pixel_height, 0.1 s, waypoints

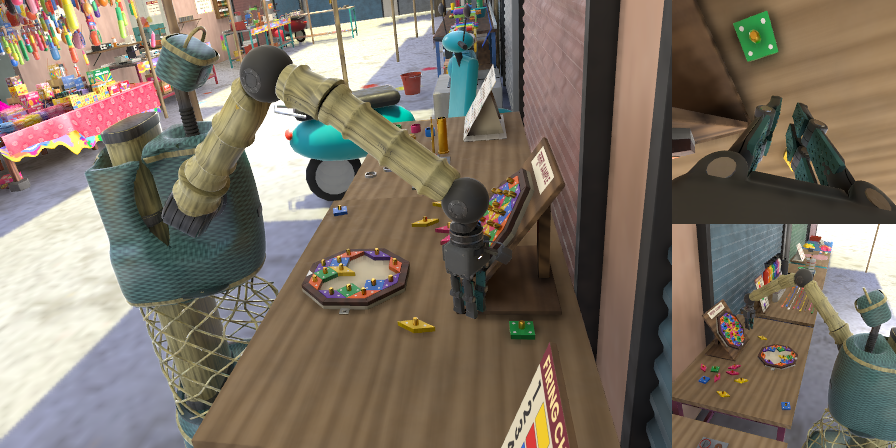R 180 630 908, -1 100 1, -72 0 -69, 18. Base. Camera 707, -6 41 91, 99 15 0

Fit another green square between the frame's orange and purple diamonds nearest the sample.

R495302076499511500500 B500500499
